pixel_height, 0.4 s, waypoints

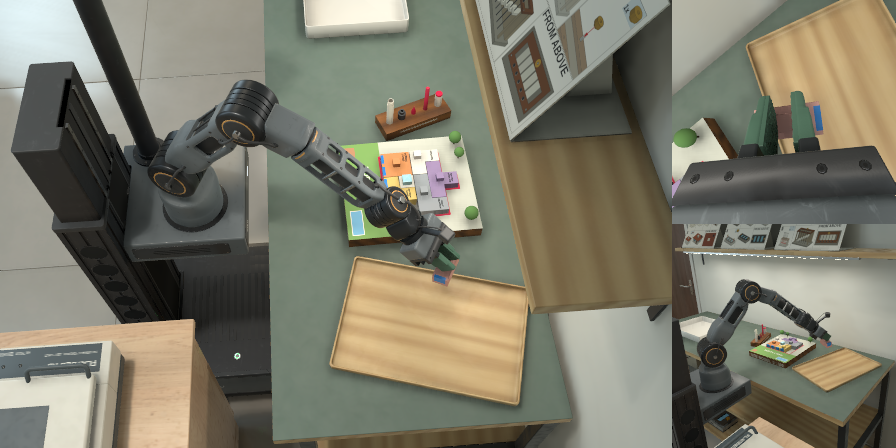R 205 1332 705, 70 64 -32, -43 2 -90, 17. Base. Camera 1485, -2 86 51, 100 2 0

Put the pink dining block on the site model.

R427226153504551508483 B500500500
